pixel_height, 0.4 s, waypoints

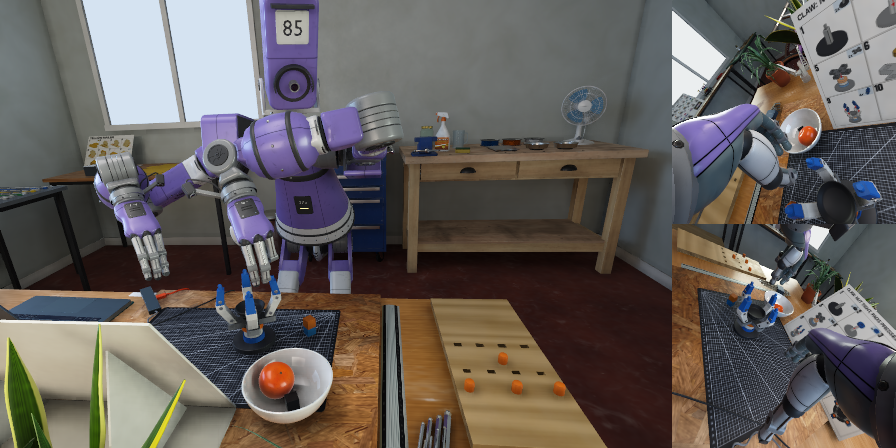R -408 309 711, 0 100 0, 63 0 -77, 96, tips 15 -12 123, 21 106 124, 4 106 125, -13 107 122. L -159 287 594, 10 99 4, -46 1 89, 27, tips 15 -26 124, 23 -67 125, 7 -68 125, -10 -40 66. Base. Camera 479, -1 32 95, 100 4 0

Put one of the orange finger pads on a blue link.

R154262171500500500500t500500500i500500500m500500500r500500500 L330295163499503504501t500501500m500500500r500500500
